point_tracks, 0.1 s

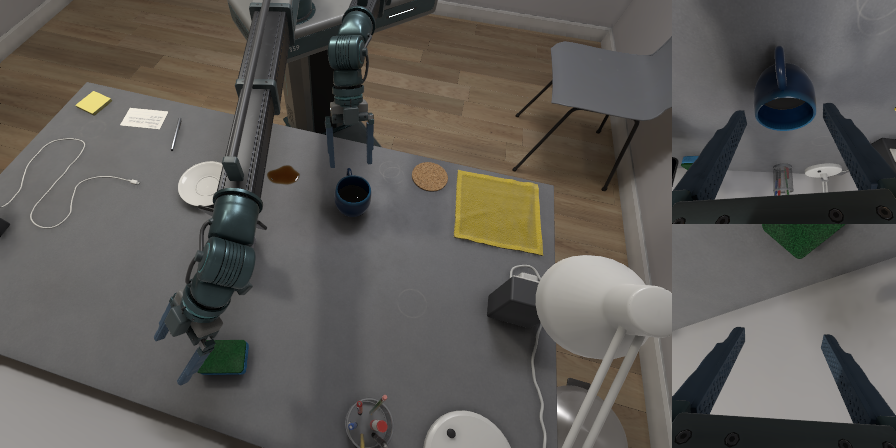R -283 228 606, -53 72 44, 62 69 -37, 80. L 36 -155 854, 6 85 52, 99 -11 6, 80. Camera 796, 0 -49 -87
0: (196.2, 312.3, 0.553)
1: (159.1, 331.2, 0.625)
2: (185.0, 379.0, 0.588)
10: (348.0, 109.4, 0.791)
11: (370.1, 157.6, 0.857)
12: (329.5, 161.4, 0.851)

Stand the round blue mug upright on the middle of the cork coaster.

0: (198.9, 313.7, 0.562)
1: (161.2, 332.4, 0.633)
2: (187.0, 379.6, 0.595)
10: (347.7, 112.1, 0.802)
11: (369.6, 159.8, 0.866)
12: (329.5, 163.6, 0.860)
